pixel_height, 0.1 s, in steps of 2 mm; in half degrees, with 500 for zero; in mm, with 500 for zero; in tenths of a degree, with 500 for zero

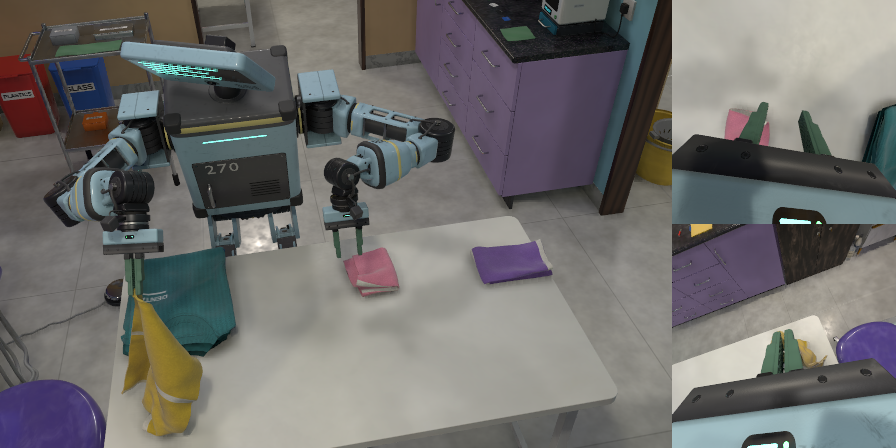R -453 949 920, 2 74 -68, -100 0 -3, 4. L -19 1145 1222, 5 94 -34, -99 0 -13, 44. Base. Camera 2172, -3 65 76, 100 5 0

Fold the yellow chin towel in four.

R141274626498495500496 L348250514500500500500 B500500500
